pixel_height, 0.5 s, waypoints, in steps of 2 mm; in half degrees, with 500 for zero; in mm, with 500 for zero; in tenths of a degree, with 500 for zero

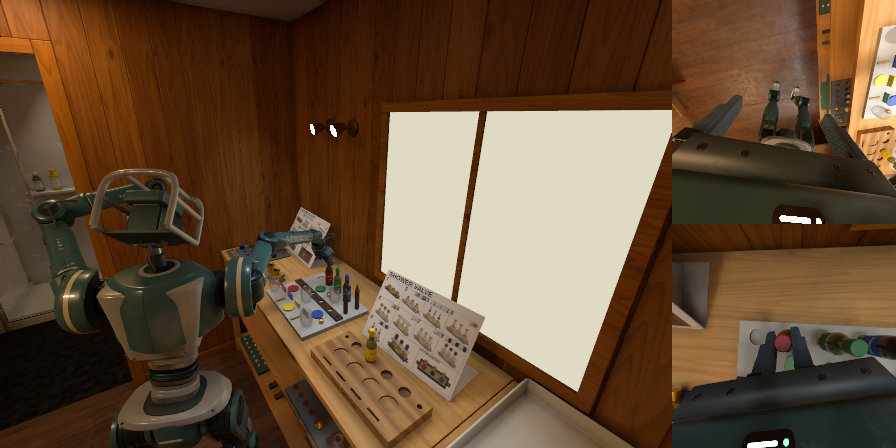R -36 738 1436, 34 87 37, 74 0 -68, 20. L -669 459 1102, 0 100 0, 99 0 16, 110. Base. Camera 893, 0 34 94, 100 0 0

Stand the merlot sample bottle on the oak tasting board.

R330235155500500500480 L165237217 B500500500
